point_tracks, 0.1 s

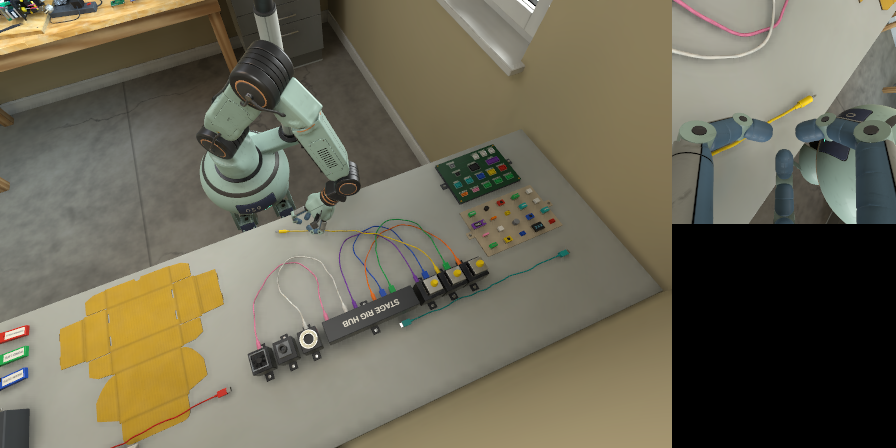R -106 -2 1069, -54 49 68, -60 -80 10, 25, tips 0 -21 133, 18 10 132, -18 11 132. Base. Camera 1019, -4 -44 -90
0: (321.6, 203.0, 0.987)
1: (307.0, 227.9, 1.066)
2: (298.9, 217.0, 1.071)
3: (0.000, -0.021, 0.133)
4: (0.018, 0.010, 0.132)
5: (-0.018, 0.011, 0.132)
base: (0.000, 0.000, 0.000)

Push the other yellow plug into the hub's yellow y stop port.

0: (312.9, 205.4, 0.995)
1: (297.9, 227.8, 1.078)
2: (291.3, 216.1, 1.084)
4: (0.018, 0.011, 0.132)
5: (-0.018, 0.011, 0.133)
